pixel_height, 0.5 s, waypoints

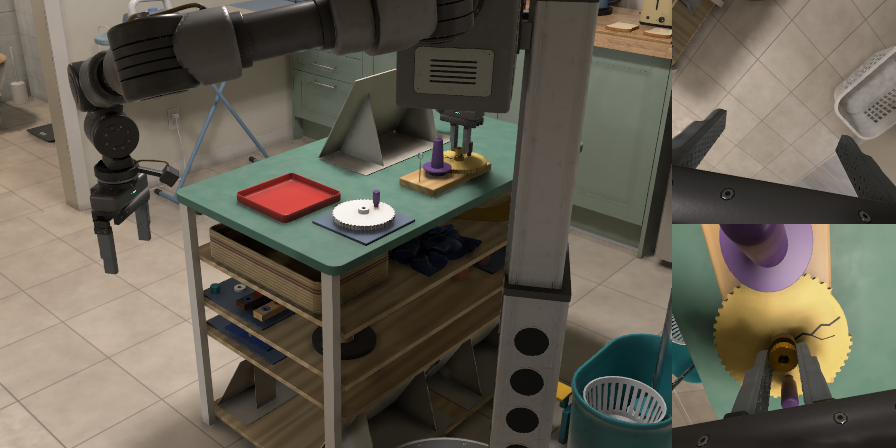R 334 770 2052, 0 100 0, -76 0 65, 25. L -354 612 1166, 0 100 0, -23 0 -97, 110. Base. Camera 846, 0 44 90, 100 1 0

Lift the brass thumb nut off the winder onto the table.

R458129130500503500475 L127248234 B500500500
